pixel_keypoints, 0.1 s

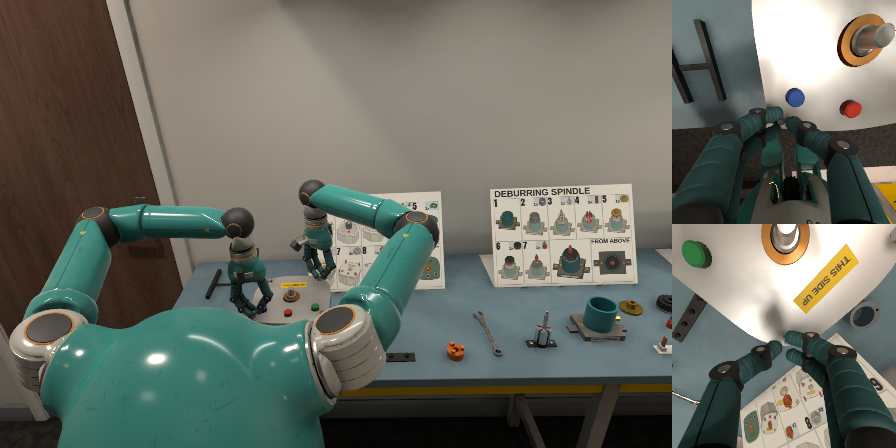R -40 133 1201, 7 88 47, -70 -29 66, 3, tips 0 -11 145, 12 9 146, -12 9 147. L -201 207 1084, 7 89 46, 99 1 -17, 2, tips 0 10 145, 12 -9 147, -12 -9 146. Base. Camera 828, -6 -89 -46

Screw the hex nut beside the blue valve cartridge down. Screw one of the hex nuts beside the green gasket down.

R481514502490573504480570499t500500500i500500500m500501500 L410562501424621507411626496t500500500i500500500m500500500 B500500500
